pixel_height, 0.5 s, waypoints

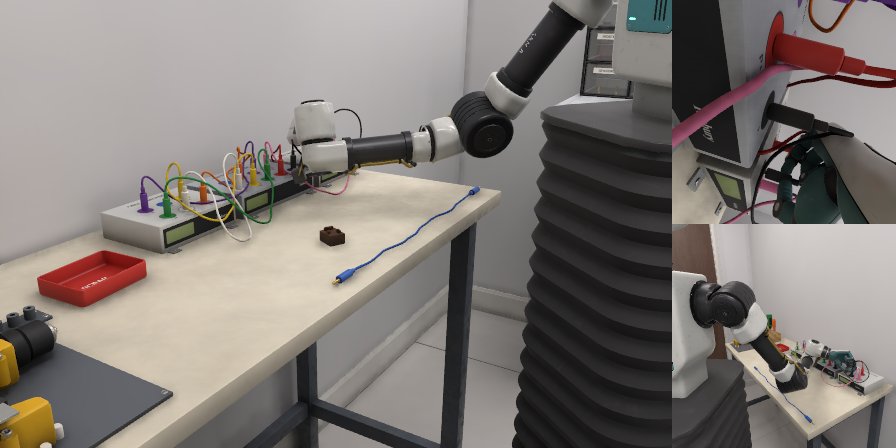R -29 318 1406, 51 43 74, -81 -6 59, 0, tips 15 36 106, 18 56 109, 7 45 62, -10 43 56, -22 41 51. Base. Camera 390, 0 33 94, 100 1 0

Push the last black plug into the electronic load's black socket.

R323149065500500500501t504516491i504484489m500499505r500499504l501499502 B500500500
